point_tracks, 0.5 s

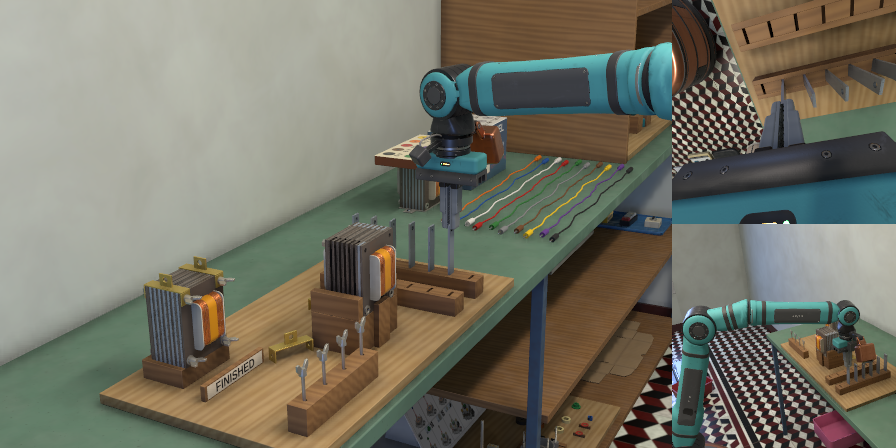R 197 -5 1623, 3 95 31, -86 -14 49, 3. Base. Camera 653, -3 -95 -31
0: (450.4, 151.8, 1.586)
1: (456.0, 220.8, 1.617)
2: (443.7, 219.0, 1.629)
base: (0.000, 0.000, 0.000)

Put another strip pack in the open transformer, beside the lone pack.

0: (436.6, 81.9, 1.509)
1: (441.9, 155.7, 1.541)
2: (430.8, 154.4, 1.551)
